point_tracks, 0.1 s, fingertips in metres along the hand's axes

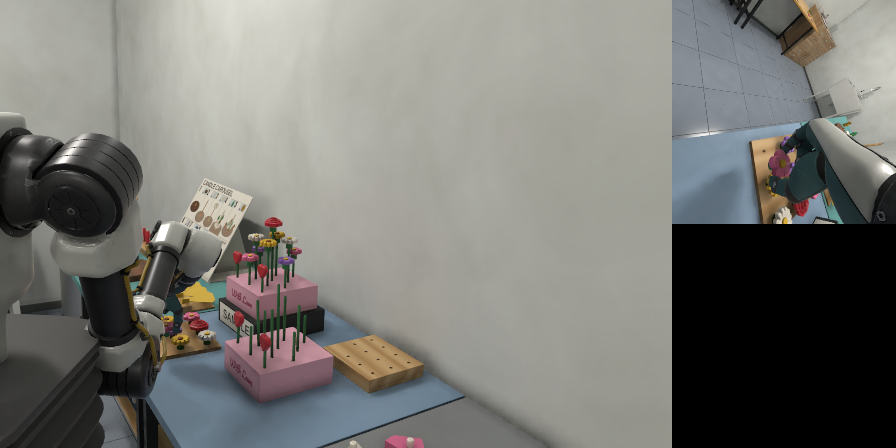R -372 221 1224, 2 89 46, -96 -11 24, 20, tips 15 22 124, 15 71 125, 6 44 65, -10 41 58, -21 41 53. Base. Camera 587, 5 -97 -22
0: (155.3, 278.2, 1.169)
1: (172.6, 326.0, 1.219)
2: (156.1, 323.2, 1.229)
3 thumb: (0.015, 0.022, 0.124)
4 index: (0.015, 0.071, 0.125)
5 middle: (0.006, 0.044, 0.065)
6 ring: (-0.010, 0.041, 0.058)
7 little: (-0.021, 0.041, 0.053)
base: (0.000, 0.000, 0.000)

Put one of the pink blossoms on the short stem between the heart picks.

0: (164.3, 272.8, 1.158)
1: (179.6, 321.6, 1.206)
2: (170.1, 319.1, 1.216)
3 thumb: (0.016, 0.029, 0.123)
4 index: (0.016, 0.064, 0.124)
5 middle: (0.006, 0.044, 0.064)
7 little: (-0.021, 0.040, 0.053)
